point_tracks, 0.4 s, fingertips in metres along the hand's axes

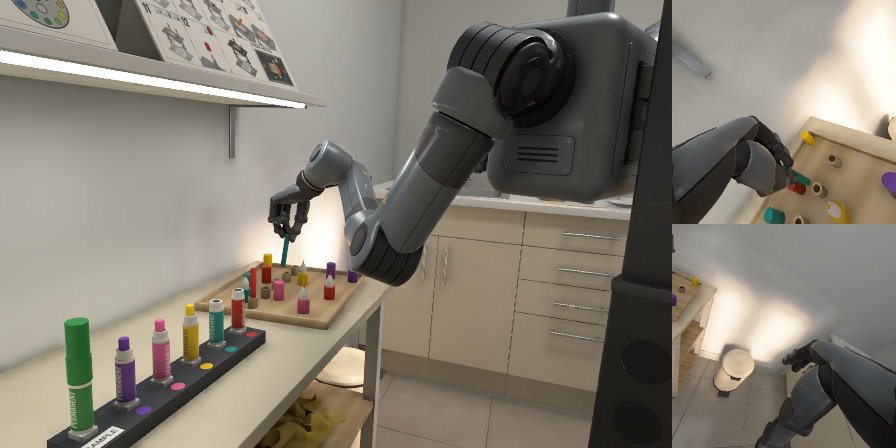R 442 -147 1301, -4 98 19, -70 -16 70, 96, tips 17 -13 122, 29 106 123, 6 107 125, -18 107 121. L -113 23 1126, -17 96 23, 74 28 -62, 3, tips 19 -35 124, 24 -54 122, 6 -54 120, -13 -40 67. Base. Camera 358, 4 -98 -18
0: (501.7, 124.0, 1.278)
1: (517.8, 170.7, 1.261)
2: (477.9, 167.3, 1.341)
3 thumb: (0.017, -0.013, 0.122)
4 index: (0.029, 0.106, 0.123)
5 middle: (0.006, 0.107, 0.125)
6 ring: (-0.018, 0.107, 0.121)
10: (294.7, 183.2, 1.098)
11: (290.3, 234.3, 1.119)
12: (283.9, 231.5, 1.133)
13 thumb: (0.019, -0.035, 0.124)
14 index: (0.024, -0.054, 0.122)
15 middle: (0.006, -0.054, 0.120)
16 ring: (-0.013, -0.040, 0.067)
base: (0.000, 0.000, 0.000)

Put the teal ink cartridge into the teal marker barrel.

10: (289.4, 164.2, 1.043)
11: (284.7, 218.3, 1.064)
12: (278.8, 215.9, 1.076)
13 thumb: (0.020, -0.043, 0.122)
14 index: (0.024, -0.050, 0.120)
15 middle: (0.006, -0.051, 0.119)
